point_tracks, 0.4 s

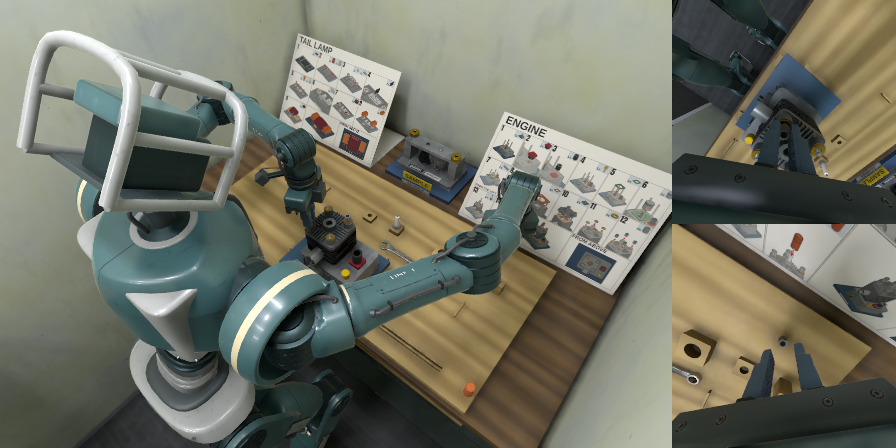R 406 56 1060, 7 64 77, 100 -8 -3, 27. L -62 -12 982, 7 64 76, 28 -75 60, 12. Base. Camera 947, -7 -64 -77
0: (511.2, 214.0, 0.968)
1: (489.8, 246.5, 1.061)
2: (509.1, 244.9, 1.059)
10: (301.4, 180.0, 0.890)
11: (310.2, 212.6, 0.992)
12: (305.8, 222.9, 0.972)
base: (0.000, 0.000, 0.000)

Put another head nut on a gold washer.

0: (511.3, 213.8, 0.968)
1: (490.0, 246.3, 1.061)
2: (509.2, 244.7, 1.059)
10: (301.5, 180.8, 0.892)
11: (311.4, 215.4, 0.988)
12: (305.4, 220.7, 0.980)
